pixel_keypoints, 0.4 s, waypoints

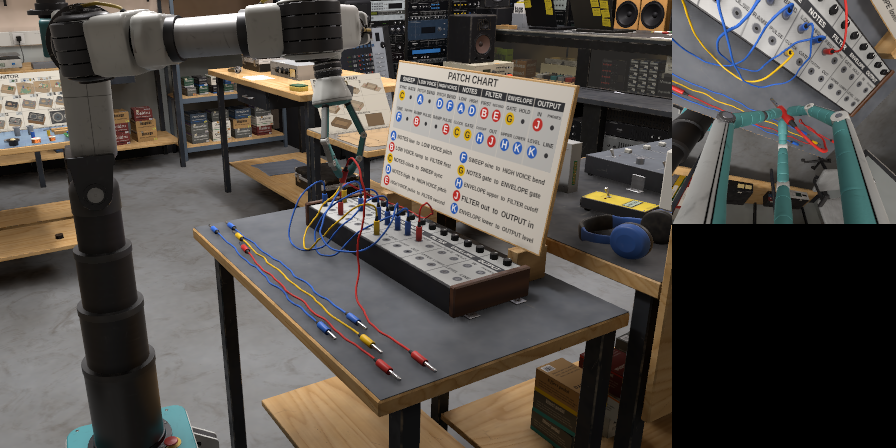R 14 -113 1447, 15 98 15, 51 6 -86, 10, tips 0 -10 199, 12 5 199, -10 4 199. Base. Camera 607, -2 -94 -34

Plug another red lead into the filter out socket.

R532349502548429473552424479t500502499i491497497m511500496 B501500500
